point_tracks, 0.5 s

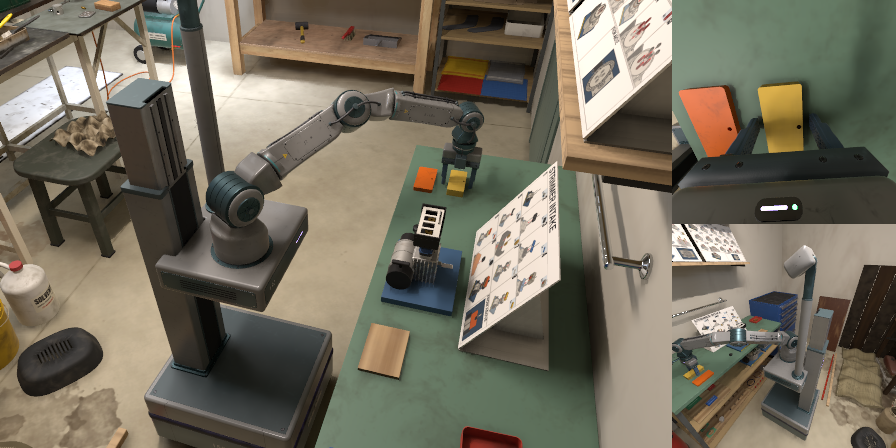R 374 -130 1690, 0 77 64, 96 18 -21, 72. Base. Camera 987, 0 -77 -63
0: (462.2, 147.6, 1.613)
1: (441.4, 178.5, 1.699)
2: (471.3, 183.4, 1.680)
base: (0.000, 0.000, 0.000)

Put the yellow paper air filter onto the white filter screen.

0: (462.0, 148.1, 1.614)
1: (444.7, 179.6, 1.698)
2: (467.6, 183.2, 1.683)
